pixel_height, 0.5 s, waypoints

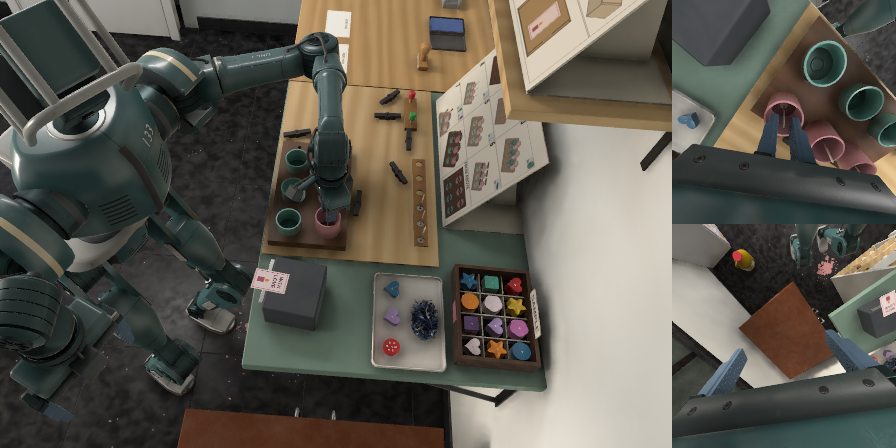R -299 714 208, 0 100 0, 48 0 88, 110. L 21 932 626, 0 100 0, -37 0 93, 16. Base. Camera 1031, 3 84 54, 100 -4 0

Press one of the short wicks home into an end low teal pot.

R094372317 L348205130500501500502 B500500500
